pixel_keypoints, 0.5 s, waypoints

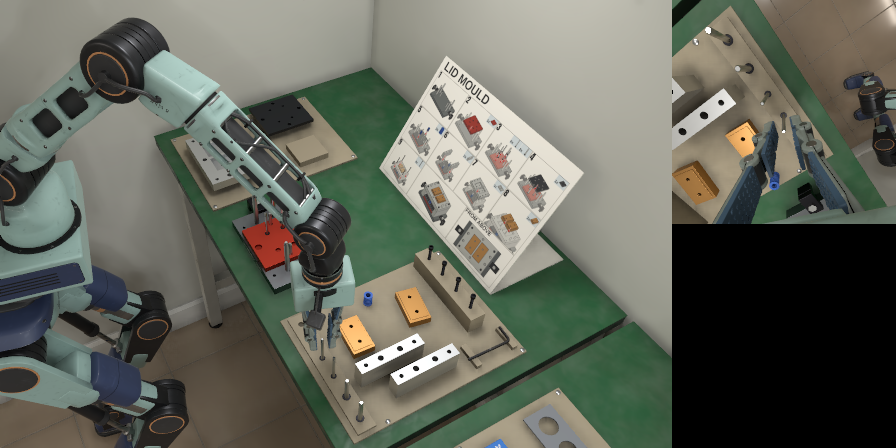R -24 197 1165, -2 68 73, -99 11 -12, 20. Base. Camera 1059, 1 -68 -73

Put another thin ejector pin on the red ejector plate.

R485607503491668501480670504
